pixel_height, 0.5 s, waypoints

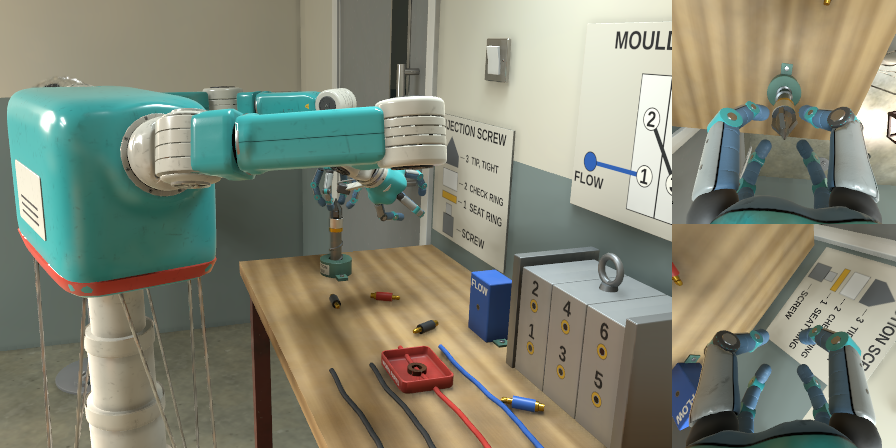R 147 318 1289, 59 58 57, 65 -76 10, 48, tips 0 -31 123, 30 0 123, 0 31 123, -31 0 123. L 1 354 1448, 0 100 -1, -38 -1 -93, 47, tips 0 30 123, 30 0 123, 0 -30 123, -30 0 123. Base. Camera 520, 0 27 96, 100 0 0

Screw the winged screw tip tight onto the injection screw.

R409203201500500500501t500500500i500500500m500500500r500500500 L331172227507501483499t500500500i499500500m500500500r500500500
